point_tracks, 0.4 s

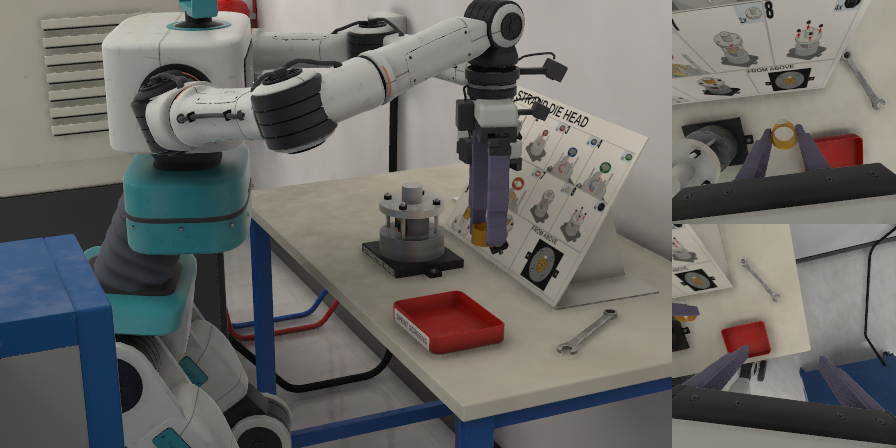R 205 -10 1504, 2 95 32, 2 32 -95, 128. L 241 13 1801, 1 94 33, 37 30 -88, 43. Base. Camera 706, -2 -95 -32
0: (489.8, 128.3, 1.465)
1: (479.7, 198.6, 1.574)
2: (496.1, 233.6, 1.434)
10: (487.2, 159.5, 1.761)
11: (494.3, 237.5, 1.773)
12: (475.3, 225.3, 1.829)
base: (0.000, 0.000, 0.000)

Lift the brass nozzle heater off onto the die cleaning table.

0: (489.8, 128.3, 1.465)
1: (479.6, 198.6, 1.574)
2: (496.0, 233.7, 1.434)
10: (486.7, 208.1, 1.786)
11: (493.0, 283.6, 1.802)
12: (477.2, 272.5, 1.849)
